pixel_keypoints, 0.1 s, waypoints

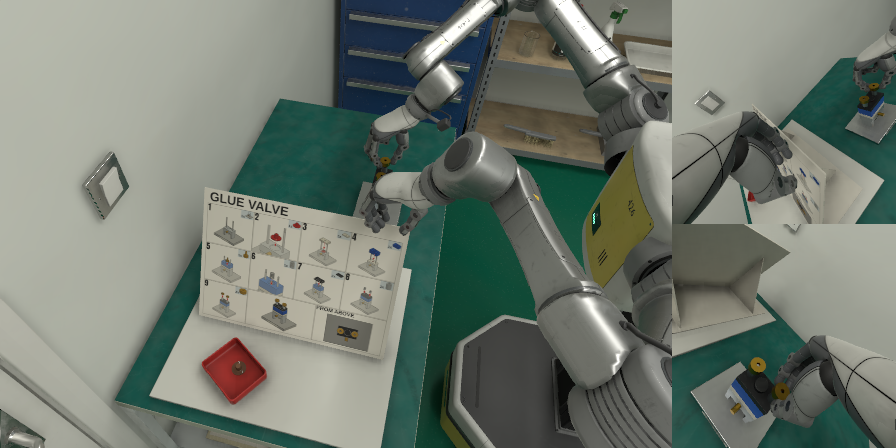R 124 -160 1187, -2 65 76, -100 4 -6, 20, tips 15 30 134, 26 66 136, 7 67 136, -11 44 71. L 104 -2 848, -2 65 76, 86 41 -32, 24, tips 15 -30 134, 25 -71 135, 6 -71 135, -11 -72 131. Base. Camera 963, 2 -64 -77

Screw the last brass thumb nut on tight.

R553346500552407495544400505t502518495i498491497m499491496r500500495 L565425499567504501548491499t500500500i500500500m500501500r500502500 B500500500
